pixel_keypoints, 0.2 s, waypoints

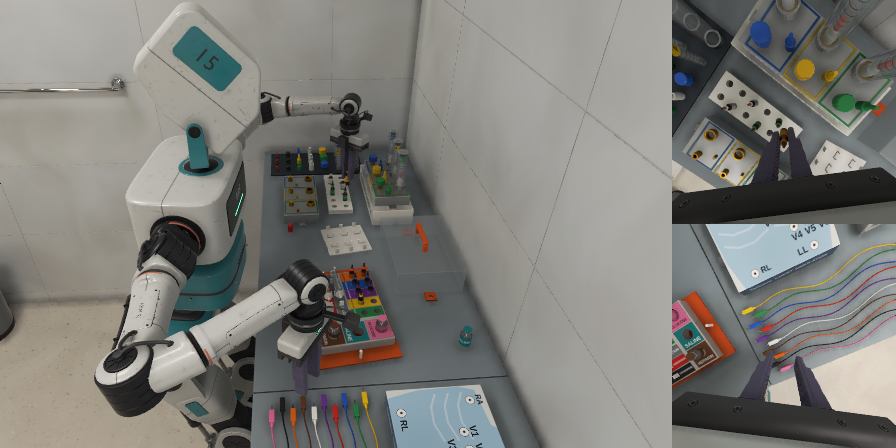R -57 309 992, -2 82 58, -45 51 -73, 39. L 41 -171 1742, -2 81 58, 78 38 -49, 15. Base. Camera 994, 2 -82 -58

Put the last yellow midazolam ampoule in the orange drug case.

R470668500 L514390474516439476510435473 B500500500
